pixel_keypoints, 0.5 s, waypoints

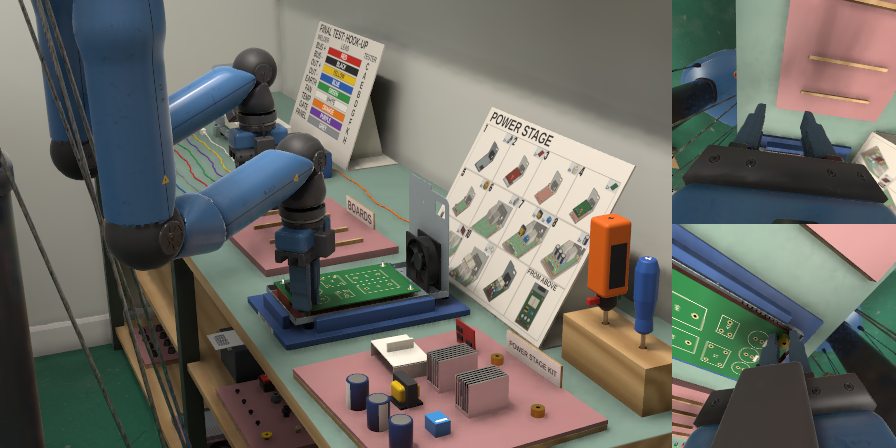R -46 115 1628, 3 94 33, -43 31 -85, 17. L -131 -49 1870, 3 94 33, 93 -14 33, 50. Base. Camera 704, -3 -94 -33

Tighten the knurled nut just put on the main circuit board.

R466500500473604498466616502 L421358500 B500500500
